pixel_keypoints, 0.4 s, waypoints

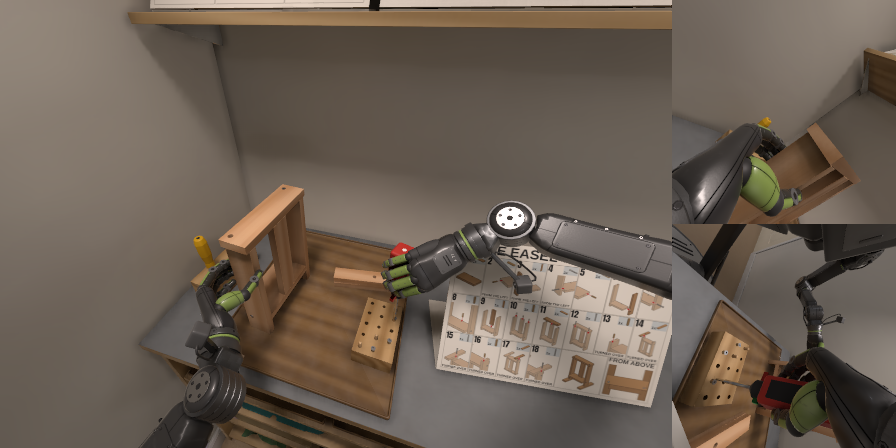R 136 115 560, -43 30 85, -74 42 -52, 36, tips 11 20 124, 22 70 125, 3 72 125, -15 71 122, -31 70 110. L -189 93 552, 40 -57 72, 92 26 -31, 53, tips 15 -12 124, 20 -80 125, 4 -81 125, -12 -81 122, -27 -76 109. Base. Head -13 38. Camera 638, 0 -79 -61

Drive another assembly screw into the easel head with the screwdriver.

R610566496570572490559588504t505541485i499480493m500488497r501494498l501499500 L362638501419573505396560497t505447480i500531491m500517496r501508499l500500500 B500500500
